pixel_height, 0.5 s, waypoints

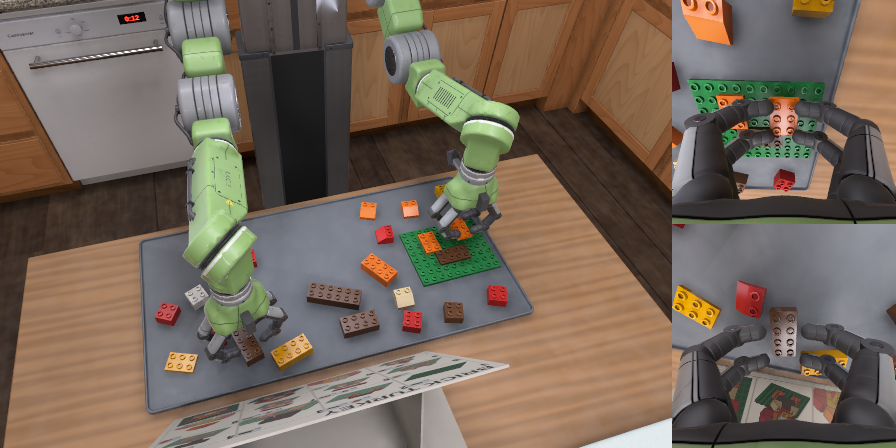R -148 771 401, 0 100 0, 84 0 54, 34, tips 19 -25 131, 18 25 130, -18 25 131, -18 -24 131. L 246 775 644, 0 100 0, 96 0 29, 19, tips 18 17 130, 18 -18 130, -18 -18 130, -18 18 130. Base. Camera 806, 0 76 65, 100 0 0

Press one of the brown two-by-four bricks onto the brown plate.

R245338036500500500501t500500500i500500500m500500500r500500500 L458233018500501500485t500492495i500513493m500514493r500486493 B500500500
